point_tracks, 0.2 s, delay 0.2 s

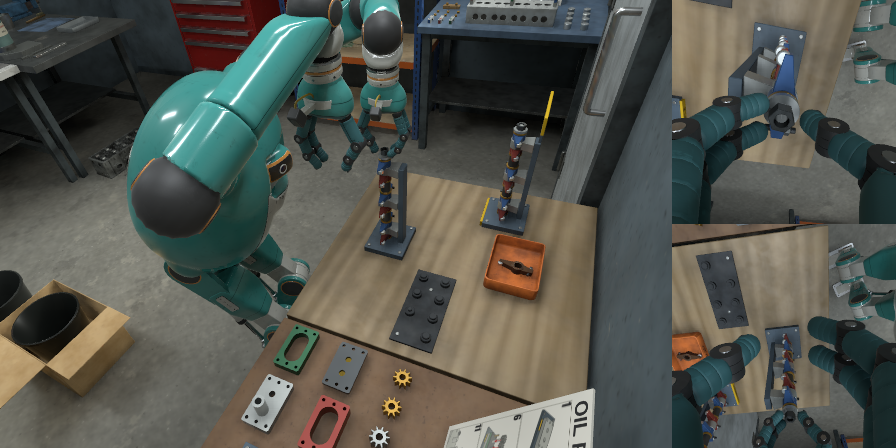R -5 -107 713, 10 73 68, -87 -27 42, 33, tips 0 -26 145, 12 25 147, -12 25 147. L 101 -163 902, 9 73 68, -94 -16 29, 22, tips 0 20 146, 12 -18 147, -12 -19 147. Base. Camera 780, -10 -73 -68
0: (323.4, 92.0, 0.631)
1: (345.8, 162.4, 0.702)
2: (318.3, 155.7, 0.724)
3: (0.000, -0.026, 0.145)
4: (0.012, 0.025, 0.147)
5: (-0.012, 0.025, 0.147)
10: (382.1, 93.2, 0.821)
11: (373.3, 145.2, 0.908)
12: (392.4, 147.2, 0.896)
13: (0.000, 0.020, 0.146)
14: (0.012, -0.018, 0.147)
15: (-0.012, -0.019, 0.147)
base: (0.000, 0.000, 0.000)

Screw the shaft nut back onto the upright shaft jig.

0: (323.3, 91.3, 0.631)
1: (345.7, 161.9, 0.701)
2: (318.1, 155.3, 0.724)
4: (0.012, 0.025, 0.146)
5: (-0.012, 0.026, 0.147)
10: (381.5, 92.9, 0.820)
11: (375.0, 149.9, 0.893)
12: (390.4, 142.3, 0.908)
13: (0.000, 0.019, 0.146)
14: (0.012, -0.019, 0.147)
15: (-0.012, -0.020, 0.147)
